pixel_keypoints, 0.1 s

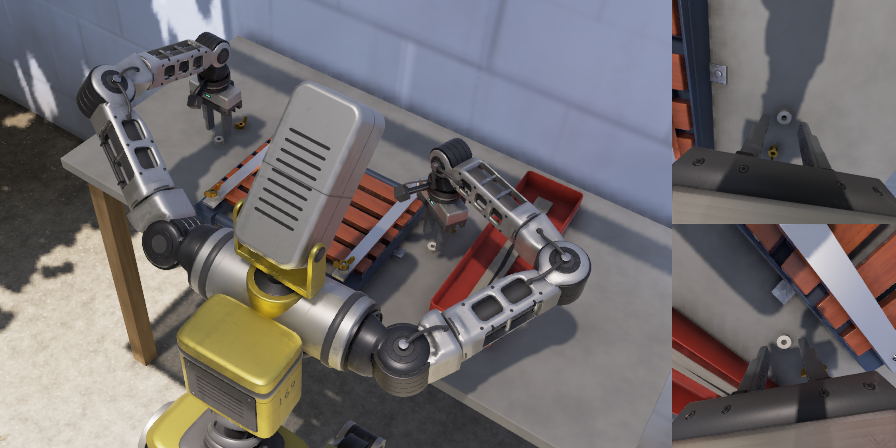R 198 24 1543, -5 69 73, -41 -68 61, 40. L -265 -216 1740, -4 68 73, -81 -45 38, 40. Base. Camera 1992, 4 -68 -73

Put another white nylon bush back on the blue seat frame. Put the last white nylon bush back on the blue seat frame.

R606453500 L379293500 B500500500
